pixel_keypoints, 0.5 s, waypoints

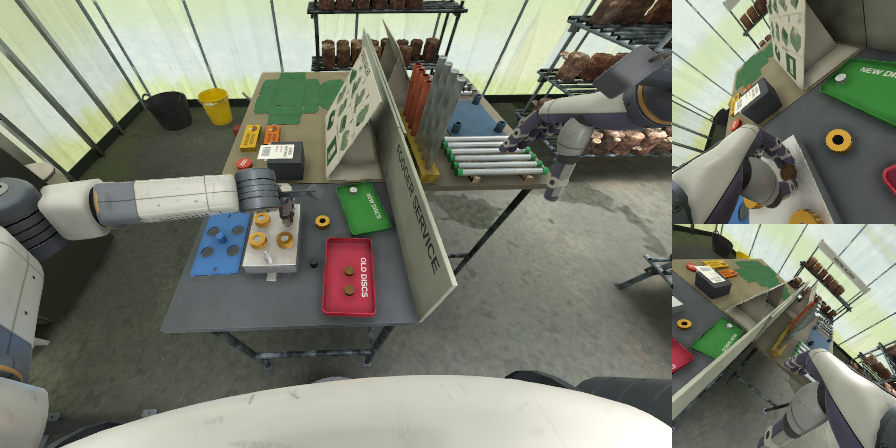R 307 -91 382, 0 61 79, -10 -78 61, 96, tips 15 -12 123, 21 106 124, 4 106 125, -13 107 122, -28 104 102. L -129 -20 643, 0 62 79, 6 79 -61, 18, tips 15 -28 125, 24 -59 126, 6 -63 125, -10 -40 66, -21 -39 60. Base. Head -6 52. Camera 557, 0 -61 -79

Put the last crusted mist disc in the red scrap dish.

R753294499 L443436497451492506452482489t502481495i498508496m500510497r500500494l501498495 B500500500
